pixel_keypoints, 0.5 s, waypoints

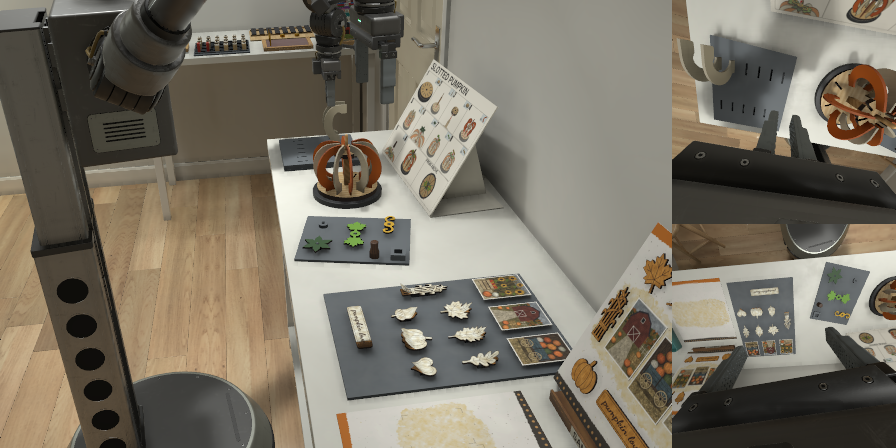R 63 -229 1120, 2 88 48, -29 -45 84, 110. L -15 -335 1834, 2 88 48, 14 47 -87, 17. Base. Camera 783, -2 -88 -48

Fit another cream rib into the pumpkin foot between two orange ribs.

R537181500551309500524276500 L495239564498306562496298564 B500500500
